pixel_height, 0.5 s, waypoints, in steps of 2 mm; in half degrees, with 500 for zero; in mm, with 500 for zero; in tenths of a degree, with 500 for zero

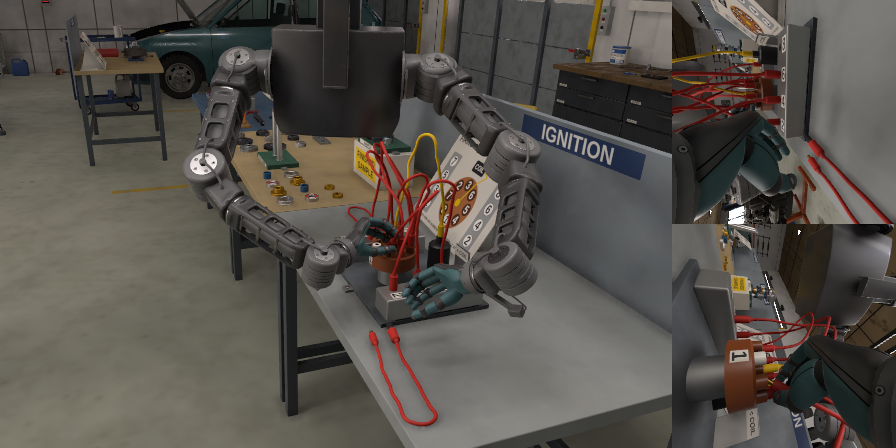R 137 563 1216, 90 32 30, -8 -55 83, 9, tips 15 34 124, 23 59 126, 4 59 125, -13 54 122. L 171 598 986, -77 64 -4, 2 -5 -100, 28, tips 15 -25 124, 21 -69 125, 4 -68 125, -13 -69 122. Base. Camera 1500, 1 39 92, 100 -2 0

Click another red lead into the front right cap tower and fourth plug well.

R388240470477499485491t503527488i498482493m500492496r500497499 L415307451500500500501t500500500i500500500m500499500 B500500500
